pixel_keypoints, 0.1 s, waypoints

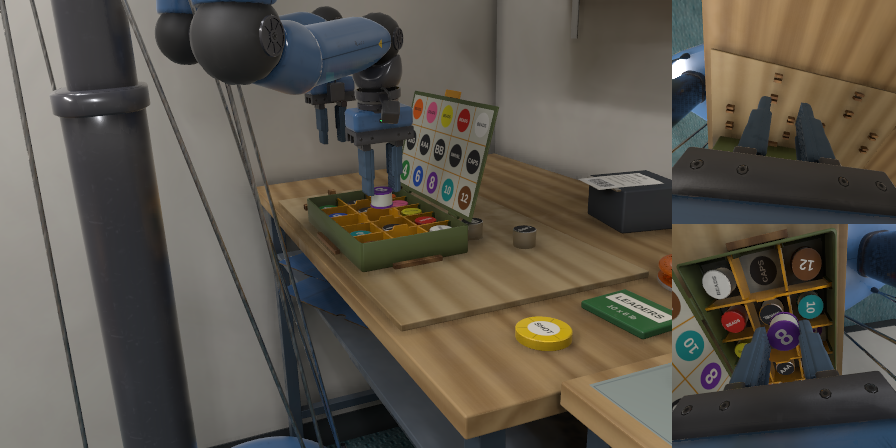R 72 -62 1018, 6 94 35, -95 16 -28, 34. L -7 -184 1350, 6 95 31, 93 -17 33, 29. Base. Camera 376, -6 -95 -31

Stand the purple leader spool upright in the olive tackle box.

R518333538534438532510445535 L492282500506367500485371499 B500500500
